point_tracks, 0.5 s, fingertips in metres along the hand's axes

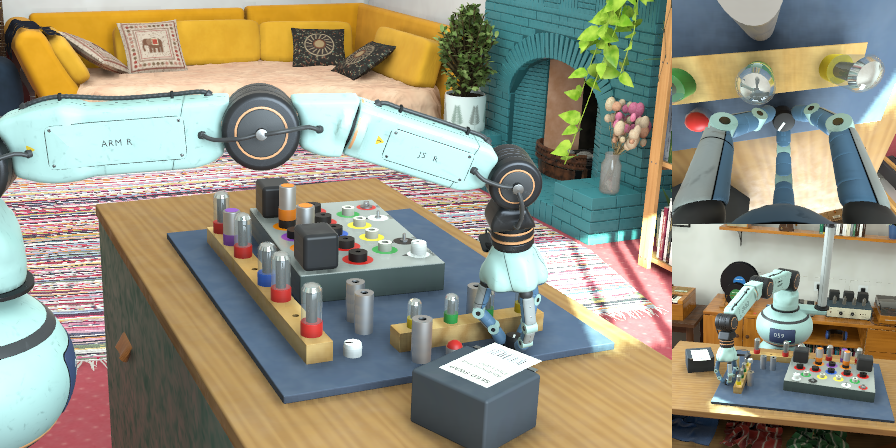R 262 164 1509, 9 91 41, 97 1 -24, 21, tips 0 -20 146, 16 9 147, -16 8 147. Base. Camera 646, 1 -95 -31
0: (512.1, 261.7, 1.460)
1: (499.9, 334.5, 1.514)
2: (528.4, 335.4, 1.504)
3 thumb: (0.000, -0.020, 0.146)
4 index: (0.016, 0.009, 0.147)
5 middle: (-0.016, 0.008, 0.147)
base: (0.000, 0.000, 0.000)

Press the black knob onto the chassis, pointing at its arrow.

0: (507.2, 204.4, 1.455)
1: (501.4, 279.5, 1.507)
2: (519.3, 280.8, 1.498)
3 thumb: (0.000, -0.010, 0.142)
4 index: (0.002, 0.001, 0.139)
5 middle: (-0.001, 0.001, 0.139)
